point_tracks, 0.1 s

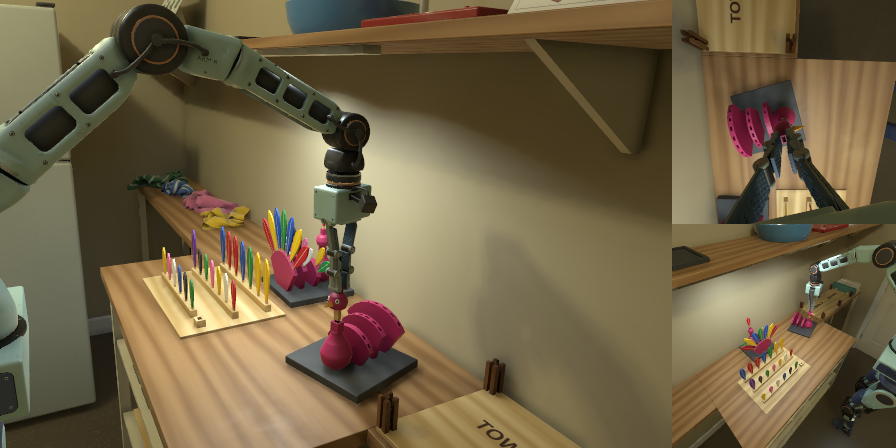R 7 106 1017, -3 96 27, -69 18 -70, 10. Base. Camera 1436, 3 -96 -27
0: (341.0, 217.7, 0.984)
1: (344.0, 276.6, 1.027)
2: (333.2, 280.5, 1.006)
base: (0.000, 0.000, 0.000)

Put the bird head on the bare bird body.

0: (341.0, 220.5, 0.986)
1: (342.2, 279.8, 1.025)
2: (335.0, 282.5, 1.011)
